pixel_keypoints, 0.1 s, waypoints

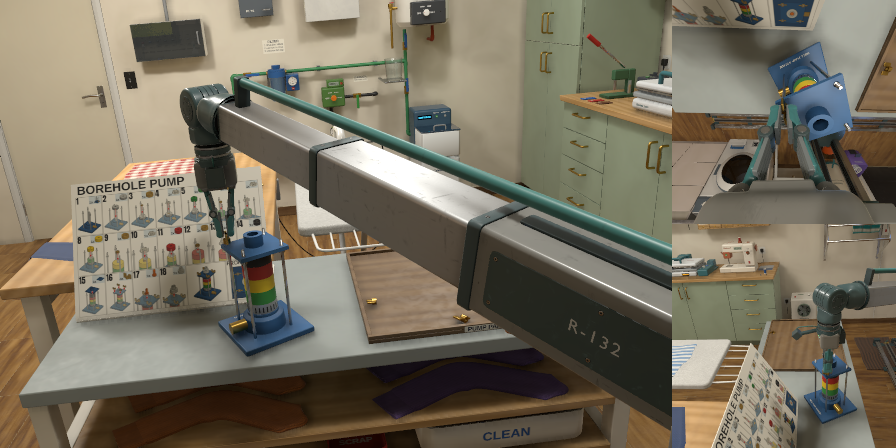R -208 7 1084, 8 93 35, 99 -13 12, 7. Camera 581, -8 -93 -35

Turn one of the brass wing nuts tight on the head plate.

R379412501382504506397505495
